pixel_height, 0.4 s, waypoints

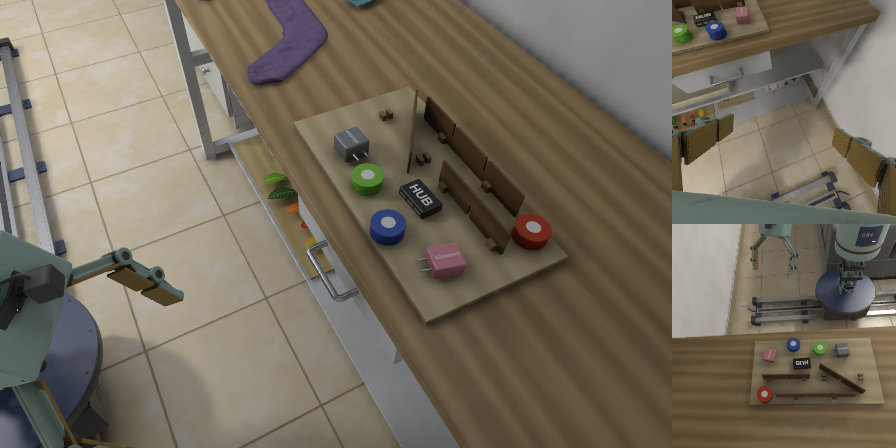R -203 590 248, 53 84 8, 1 9 -100, 176. Base. Camera 755, 0 78 63, 100 0 0

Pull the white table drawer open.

R180348173492472508445 B500500500
